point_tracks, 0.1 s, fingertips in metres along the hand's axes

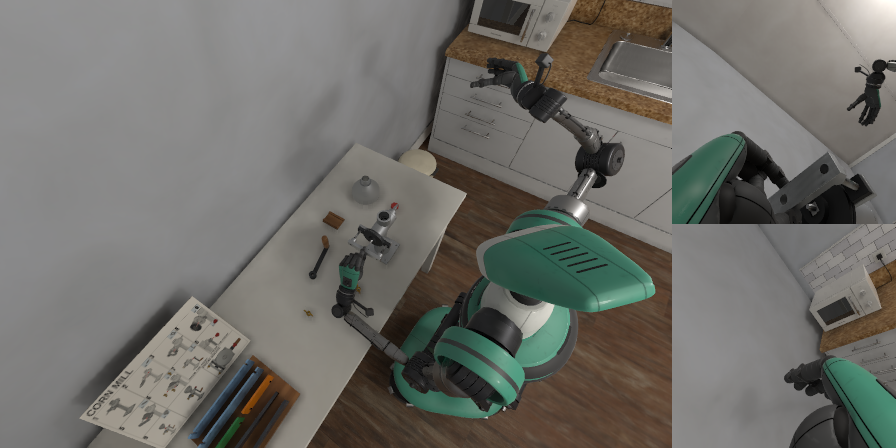R 419 -429 945, -76 -30 57, 58 -72 39, 96, tips 15 -12 123, 21 106 124, 4 106 125, -13 107 122, -28 104 102. L 100 98 1166, 44 -82 36, 19 48 86, 8, tips 14 -32 124, 15 -64 125, 7 -45 62, -10 -43 56, -22 -42 51. Base. Camera 1257, -9 -51 -86
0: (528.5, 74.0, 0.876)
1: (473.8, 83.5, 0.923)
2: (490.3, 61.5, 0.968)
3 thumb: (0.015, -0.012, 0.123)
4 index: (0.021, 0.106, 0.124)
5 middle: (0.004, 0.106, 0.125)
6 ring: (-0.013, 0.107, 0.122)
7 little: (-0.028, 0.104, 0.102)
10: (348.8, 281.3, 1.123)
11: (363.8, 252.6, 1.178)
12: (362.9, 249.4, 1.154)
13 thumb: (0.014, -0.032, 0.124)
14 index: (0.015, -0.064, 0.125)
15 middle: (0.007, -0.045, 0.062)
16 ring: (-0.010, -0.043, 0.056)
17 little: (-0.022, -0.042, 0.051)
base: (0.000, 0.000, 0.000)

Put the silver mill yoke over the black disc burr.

0: (528.6, 74.1, 0.876)
1: (473.9, 83.6, 0.922)
2: (490.3, 61.5, 0.968)
10: (348.9, 281.0, 1.122)
11: (363.8, 252.0, 1.175)
12: (363.2, 249.6, 1.158)
13 thumb: (0.019, -0.064, 0.109)
14 index: (0.021, -0.033, 0.110)
16 ring: (-0.010, -0.044, 0.056)
17 little: (-0.021, -0.041, 0.051)
